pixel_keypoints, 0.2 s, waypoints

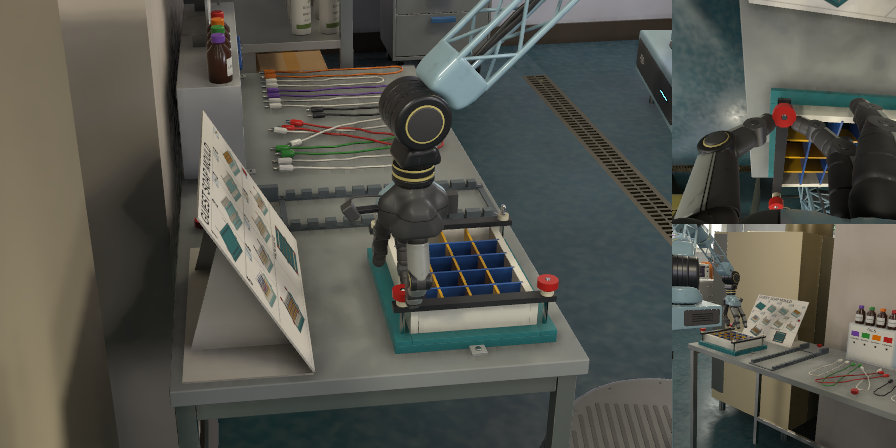R 110 92 1506, 1 87 49, -14 -48 86, 19, tips 0 -23 174, 30 94 177, 0 19 177, -30 94 176. Base. Camera 1736, -2 -90 -44

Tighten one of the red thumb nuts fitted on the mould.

R571485500570597504567585496t500519492i500500500m500469485r500500500 B500500500
